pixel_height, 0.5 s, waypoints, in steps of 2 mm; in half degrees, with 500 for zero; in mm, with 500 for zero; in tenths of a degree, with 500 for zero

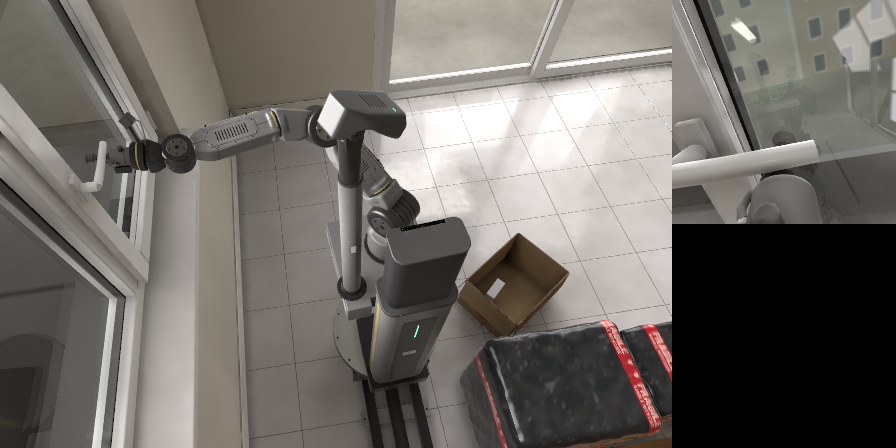R -577 775 664, -97 -16 -16, -17 1 99, 40. Base. Camera 2154, -3 85 53, 100 3 0

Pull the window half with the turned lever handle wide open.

R104182647502500494500 B500500500
